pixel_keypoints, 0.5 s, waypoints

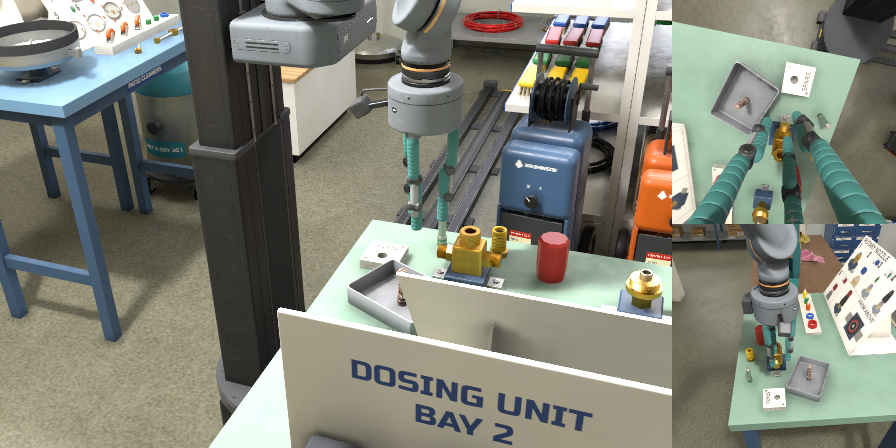R 127 -17 1117, 5 87 49, -51 -40 76, 37. Camera 654, -5 -87 -50

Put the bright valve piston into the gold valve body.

R606348565615467564593446562
